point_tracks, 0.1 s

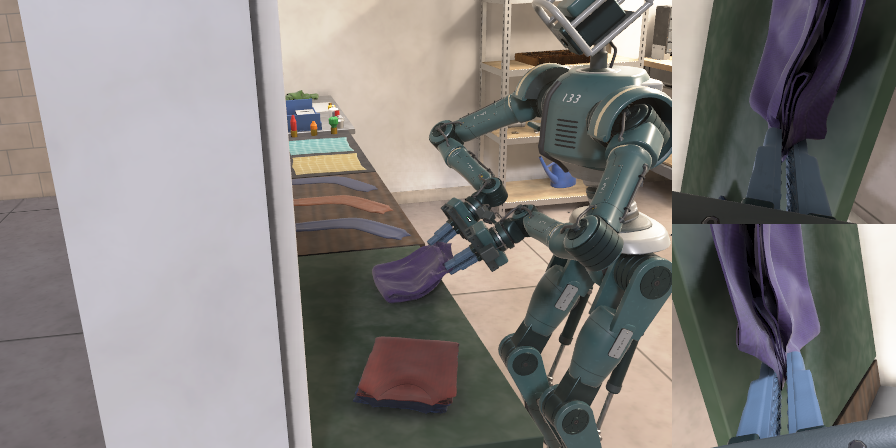R 256 51 1809, -76 65 -7, -59 -73 -35, 7. L 276 102 1656, -81 53 26, 59 73 36, 6. Base. Camera 1555, -5 -94 -34
0: (467.5, 212.7, 1.817)
1: (435.9, 246.1, 1.813)
2: (430.3, 238.7, 1.804)
10: (494.5, 239.7, 1.626)
11: (453.6, 269.8, 1.661)
12: (447.9, 262.1, 1.652)
base: (0.000, 0.000, 0.000)

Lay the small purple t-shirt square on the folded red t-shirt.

0: (460.4, 200.4, 1.801)
1: (432.4, 237.5, 1.803)
2: (426.3, 231.5, 1.795)
10: (486.6, 226.6, 1.613)
11: (449.8, 261.0, 1.653)
12: (443.1, 254.3, 1.644)
